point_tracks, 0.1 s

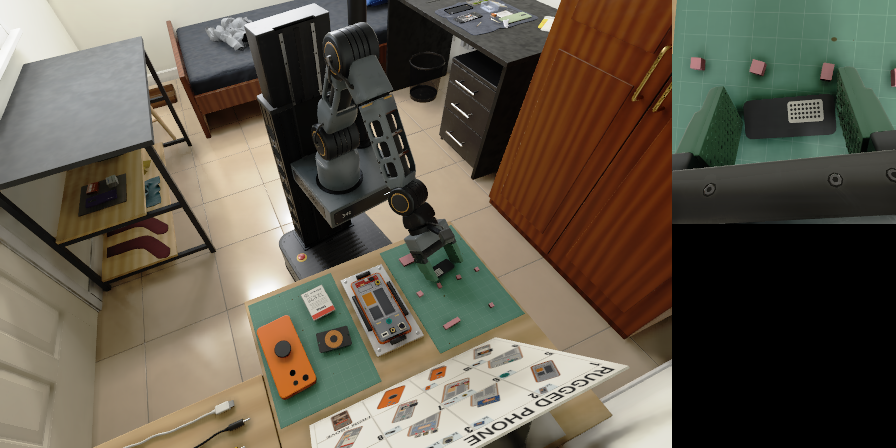R 255 101 827, 47 87 14, -81 49 -31, 71. Base. Camera 749, -8 -63 -77
0: (419.9, 221.5, 0.811)
1: (455.5, 255.4, 0.842)
2: (427.9, 275.7, 0.813)
base: (0.000, 0.000, 0.000)

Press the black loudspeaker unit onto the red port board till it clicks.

0: (419.9, 221.5, 0.811)
1: (450.2, 259.3, 0.836)
2: (433.6, 271.5, 0.819)
